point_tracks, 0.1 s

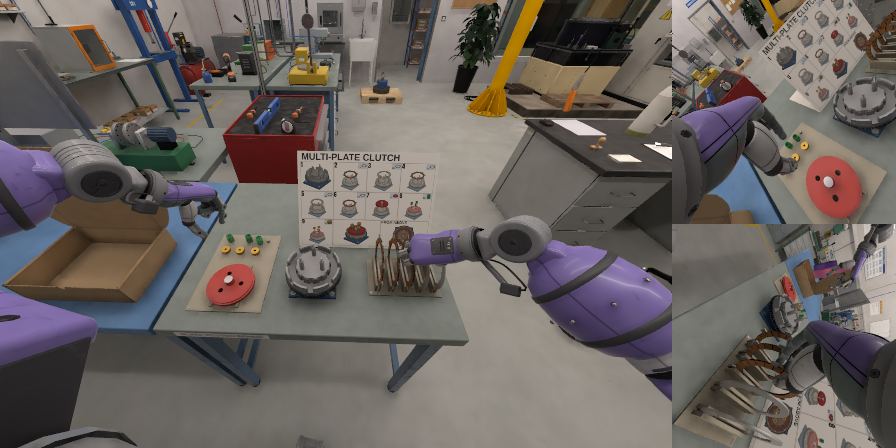R 192 86 544, 1 26 96, -100 -2 2, 13, tips 15 33 124, 24 61 125, 6 60 125, -10 40 66. L -283 4 514, 0 71 70, -45 63 -64, 22, tips 15 -21 125, 15 -72 126, 6 -43 74, -10 -40 66. Base. Head 14 45. Camera 1437, 0 -71 -70
0: (434.7, 251.5, 0.429)
1: (420.9, 258.6, 0.544)
2: (407.4, 258.3, 0.545)
3: (0.015, 0.033, 0.124)
4: (0.024, 0.061, 0.125)
5: (0.006, 0.060, 0.125)
6: (-0.010, 0.040, 0.066)
10: (187.7, 180.6, 0.430)
11: (204.1, 230.7, 0.501)
12: (218.6, 219.3, 0.528)
13: (0.015, -0.021, 0.125)
14: (0.015, -0.072, 0.126)
15: (0.006, -0.043, 0.074)
16: (-0.010, -0.040, 0.066)
base: (0.000, 0.000, 0.000)
head: (0.240, 0.779)

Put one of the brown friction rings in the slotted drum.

0: (434.7, 251.6, 0.429)
1: (419.0, 258.6, 0.544)
2: (409.4, 258.4, 0.545)
3: (0.015, 0.038, 0.124)
4: (0.024, 0.056, 0.125)
5: (0.006, 0.055, 0.125)
6: (-0.010, 0.041, 0.066)
10: (187.7, 180.6, 0.430)
11: (204.2, 230.7, 0.501)
12: (218.5, 219.3, 0.527)
13: (0.015, -0.021, 0.124)
14: (0.016, -0.073, 0.125)
